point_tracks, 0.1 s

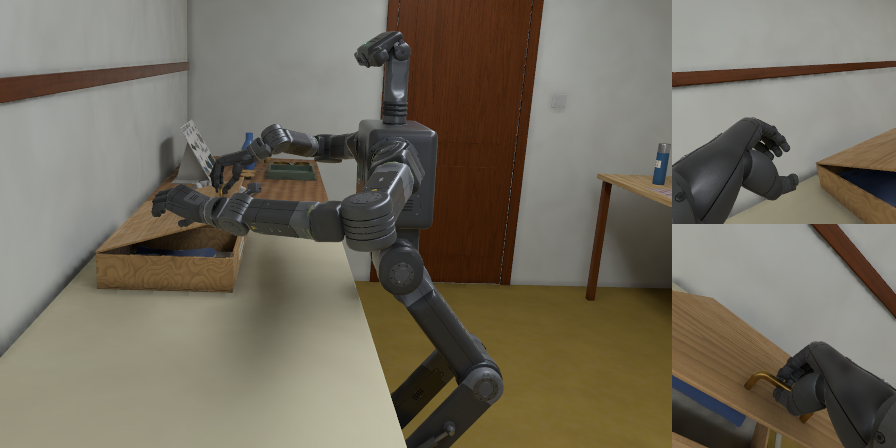R -346 -106 2033, -36 91 21, -93 -33 -15, 2, tips 15 37 124, 22 53 125, 4 54 125, -12 56 120, -28 52 109. L -370 -22 1555, -54 41 74, 70 71 11, 34, tips 15 -22 125, 21 -71 125, 4 -71 125, -13 -72 122, -27 -74 109. Base. Camera 1447, 5 -97 -24
0: (232.8, 150.3, 2.008)
1: (223.2, 188.8, 2.035)
2: (216.3, 186.4, 2.032)
3: (0.015, 0.037, 0.124)
4: (0.022, 0.053, 0.125)
5: (0.004, 0.054, 0.125)
6: (-0.012, 0.056, 0.120)
7: (-0.028, 0.052, 0.109)
10: (193.4, 189.9, 1.466)
11: (181.9, 221.8, 1.558)
12: (164.9, 205.0, 1.552)
13: (0.015, -0.022, 0.125)
14: (0.021, -0.071, 0.125)
15: (0.004, -0.071, 0.125)
16: (-0.013, -0.072, 0.122)
17: (-0.027, -0.074, 0.109)
base: (0.000, 0.000, 0.000)

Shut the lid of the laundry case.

0: (235.3, 154.6, 2.013)
1: (224.4, 192.7, 2.038)
2: (218.1, 190.3, 2.035)
3: (0.018, 0.060, 0.115)
4: (0.020, 0.043, 0.121)
5: (0.004, 0.051, 0.123)
6: (-0.012, 0.054, 0.119)
7: (-0.027, 0.049, 0.108)
10: (193.6, 189.9, 1.466)
11: (182.1, 221.8, 1.557)
12: (165.0, 204.9, 1.551)
13: (0.015, -0.022, 0.124)
14: (0.021, -0.070, 0.125)
15: (0.004, -0.072, 0.125)
